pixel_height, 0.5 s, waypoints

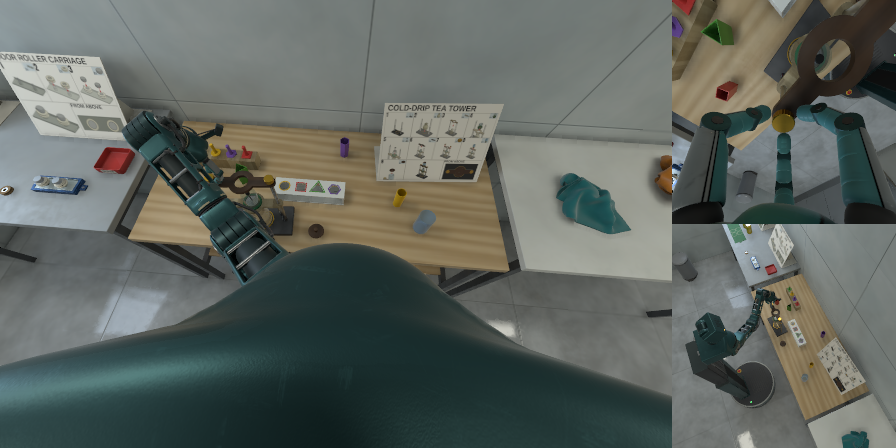R -365 589 428, 1 100 0, 16 0 -99, 37, tips 0 -26 152, 23 13 152, -23 13 152. Base. Camera 883, 0 90 43, 100 0 0

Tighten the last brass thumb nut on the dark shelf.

R207176293500462501473t500506500i495497500m506497500 B500500500
